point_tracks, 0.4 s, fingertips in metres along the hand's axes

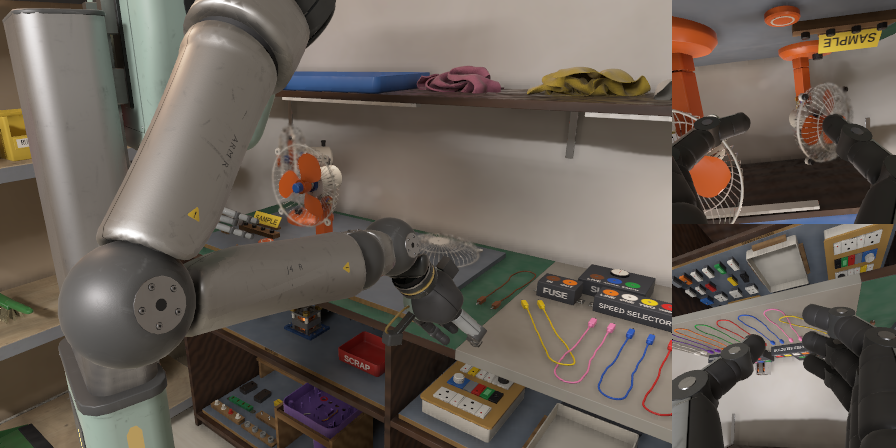R 198 170 815, 55 60 58, -56 -24 79, 29, tips 0 -24 145, 23 23 147, 0 22 147, -23 23 147. L -298 -23 1512, 60 9 80, -72 -37 58, 56, tips 0 40 141, 23 -102 130, 0 -33 137, -23 -101 130. Base. Camera 1369, -2 -95 -31
0: (426.8, 290.9, 0.745)
1: (472.9, 337.6, 0.795)
2: (449.3, 324.8, 0.834)
3 thumb: (0.000, -0.024, 0.145)
4 index: (0.023, 0.023, 0.147)
5 middle: (0.000, 0.022, 0.147)
6 ring: (-0.023, 0.023, 0.147)
10: (200.1, 210.5, 1.417)
11: (225.4, 210.5, 1.534)
12: (241.1, 219.8, 1.490)
13 thumb: (0.000, 0.040, 0.141)
14 index: (0.023, -0.102, 0.130)
15 middle: (0.000, -0.033, 0.137)
16 ring: (-0.023, -0.101, 0.130)
base: (0.000, 0.000, 0.000)

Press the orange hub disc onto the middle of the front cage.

0: (426.9, 290.9, 0.745)
1: (473.1, 337.7, 0.795)
2: (449.2, 324.8, 0.834)
5 middle: (0.000, 0.022, 0.146)
6 ring: (-0.023, 0.023, 0.146)
10: (201.3, 209.2, 1.419)
11: (222.9, 223.4, 1.534)
12: (242.3, 217.5, 1.494)
13 thumb: (0.000, 0.039, 0.135)
14 index: (0.023, -0.103, 0.129)
15 middle: (0.000, -0.037, 0.137)
16 ring: (-0.023, -0.103, 0.129)
